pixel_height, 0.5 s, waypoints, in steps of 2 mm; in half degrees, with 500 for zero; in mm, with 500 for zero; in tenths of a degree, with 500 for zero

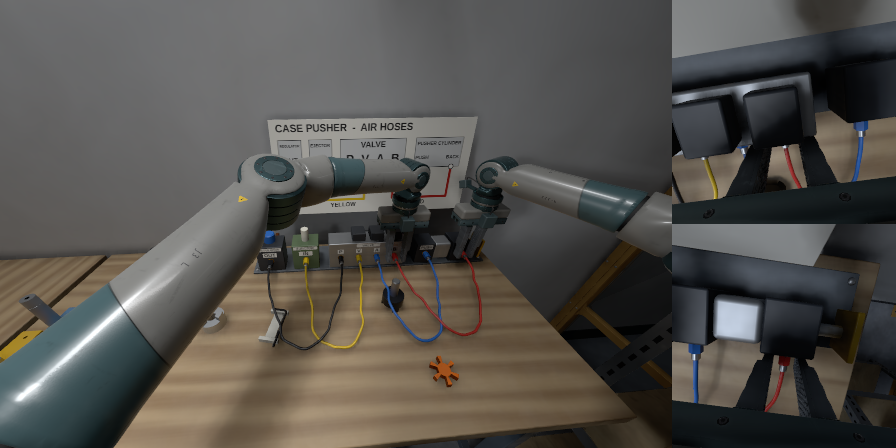R 393 458 527, 0 100 0, 100 0 7, 27. L 179 459 511, 0 100 -1, 100 0 7, 33. Base. Camera 1363, 0 55 83, 100 0 0

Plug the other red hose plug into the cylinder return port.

R465247463500500500509 L396251462500500500503 B500500500
